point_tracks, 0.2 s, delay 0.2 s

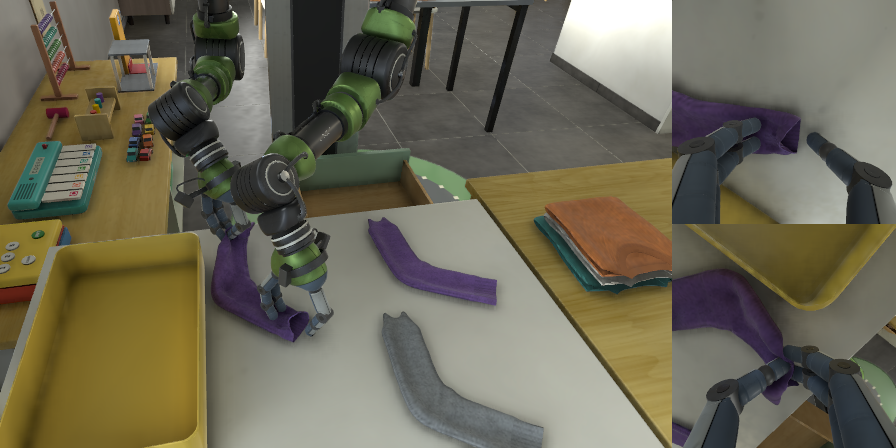R -196 18 877, 3 80 60, -80 -34 49, 0, tips 0 -2 140, 12 7 144, -12 7 144. L -69 152 769, -12 80 58, 84 40 -37, 50, tips 0 34 146, 12 -33 147, -12 -33 147. Base. Camera 1416, 4 -77 -64
0: (218.5, 177.3, 0.806)
1: (233.4, 234.8, 0.872)
2: (225.9, 231.0, 0.882)
3: (0.000, -0.002, 0.140)
4: (0.012, 0.007, 0.144)
5: (-0.012, 0.007, 0.144)
10: (298.6, 260.6, 0.699)
11: (310.5, 326.6, 0.756)
12: (275.9, 306.5, 0.782)
13: (0.000, 0.034, 0.146)
14: (0.012, -0.033, 0.147)
15: (-0.012, -0.033, 0.147)
base: (0.000, 0.000, 0.000)

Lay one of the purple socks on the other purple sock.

0: (218.6, 177.4, 0.806)
1: (233.5, 234.9, 0.872)
2: (225.9, 231.1, 0.882)
3: (0.000, 0.017, 0.128)
4: (0.012, -0.012, 0.134)
5: (-0.012, -0.013, 0.134)
10: (296.2, 262.8, 0.706)
11: (301.1, 324.2, 0.768)
12: (279.3, 311.3, 0.784)
13: (0.000, 0.022, 0.143)
14: (0.012, -0.022, 0.145)
15: (-0.012, -0.024, 0.145)
